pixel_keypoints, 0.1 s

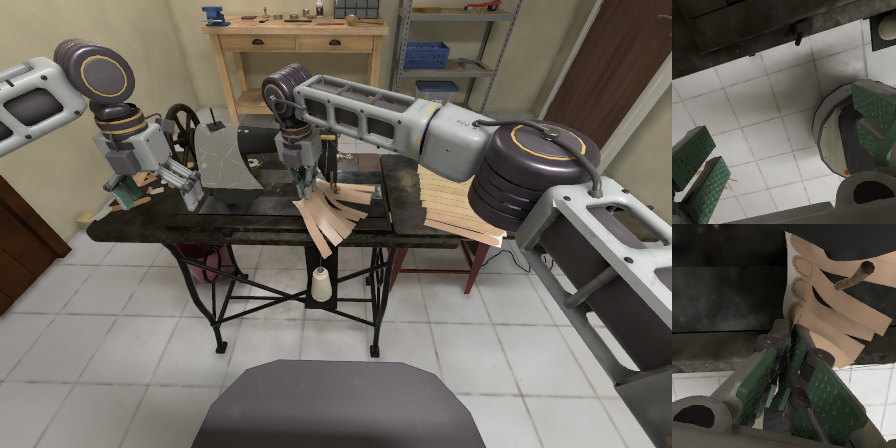R -70 -88 678, 7 66 75, 94 20 -26, 3. L -333 -42 543, 0 73 68, 100 2 -2, 112. Camera 1254, 0 -73 -68

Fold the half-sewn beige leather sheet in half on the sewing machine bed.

R460374491463439491474443488 L299382499363467499296466499
